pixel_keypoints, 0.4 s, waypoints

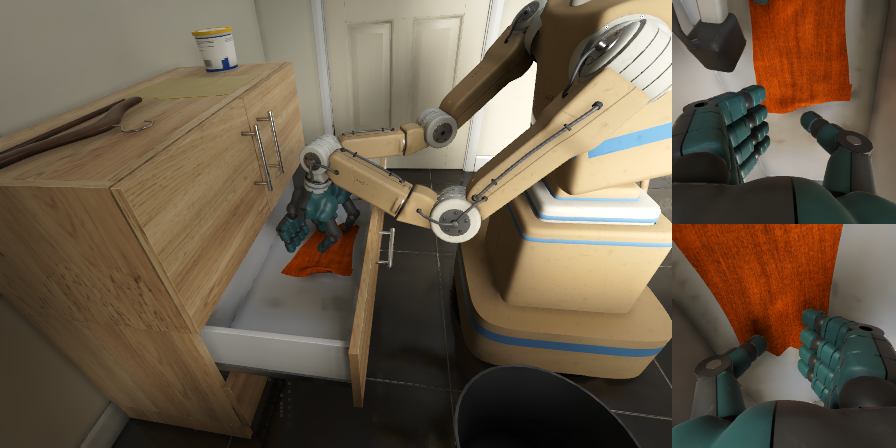R 2 -6 1118, 8 80 60, -87 -24 43, 48, tips 0 -39 180, 43 35 184, 14 35 184, -14 35 184, -43 35 184. L -72 47 921, -13 77 62, 92 33 -23, 48, tips 0 39 180, 43 -36 183, 14 -36 183, -14 -36 183, -43 -36 183. Camera 993, -8 -80 -59

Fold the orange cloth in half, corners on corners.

R497450508507497509492491505t500500500i500500500m500500500r500500500l500500500 L477472500483530501464518499t500500500i500500500m500500500r500500500l500500500
